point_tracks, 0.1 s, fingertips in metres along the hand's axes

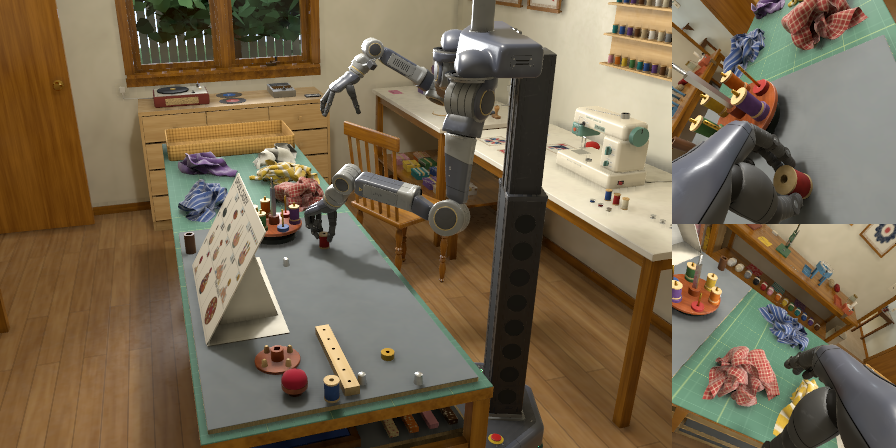R 19 -387 2234, 2 92 39, -98 9 -17, 96, tips 15 -12 123, 21 106 124, 4 106 125, -13 107 122, -28 104 102. L -37 33 1933, 1 92 39, 72 26 -65, 27, tips 15 -23 125, 24 -64 126, 7 -65 126, -10 -41 66, -21 -39 59. Base. Camera 841, -2 -92 -39
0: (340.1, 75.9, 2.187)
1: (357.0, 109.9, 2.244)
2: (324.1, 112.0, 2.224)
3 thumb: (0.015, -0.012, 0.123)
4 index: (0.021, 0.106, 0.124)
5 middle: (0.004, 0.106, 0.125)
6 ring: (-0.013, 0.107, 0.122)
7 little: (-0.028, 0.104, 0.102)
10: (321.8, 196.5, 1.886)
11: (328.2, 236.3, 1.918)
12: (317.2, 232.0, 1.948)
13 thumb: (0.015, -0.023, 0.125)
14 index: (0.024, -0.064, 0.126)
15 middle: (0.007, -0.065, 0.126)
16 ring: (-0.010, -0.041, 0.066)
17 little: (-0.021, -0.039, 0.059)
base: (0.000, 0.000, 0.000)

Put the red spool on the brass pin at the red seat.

0: (340.2, 75.9, 2.187)
1: (357.1, 109.9, 2.244)
2: (324.1, 112.0, 2.224)
10: (321.8, 196.6, 1.886)
11: (326.3, 235.6, 1.923)
12: (319.1, 232.8, 1.943)
13 thumb: (0.016, -0.038, 0.121)
14 index: (0.023, -0.061, 0.124)
15 middle: (0.006, -0.062, 0.124)
16 ring: (-0.010, -0.041, 0.063)
17 little: (-0.021, -0.039, 0.057)
